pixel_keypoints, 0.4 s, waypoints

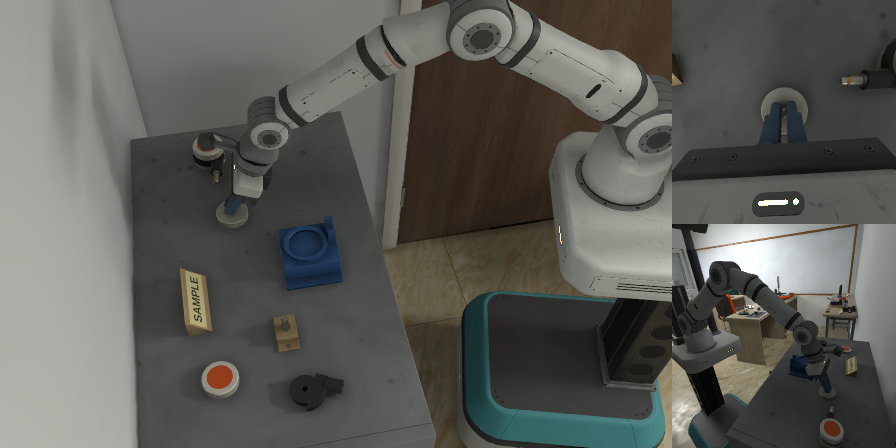R -197 -34 1389, -38 60 70, -8 -78 62, 7. Base. Camera 1094, 0 -63 -78

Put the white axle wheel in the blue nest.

R418397480398467482398455480
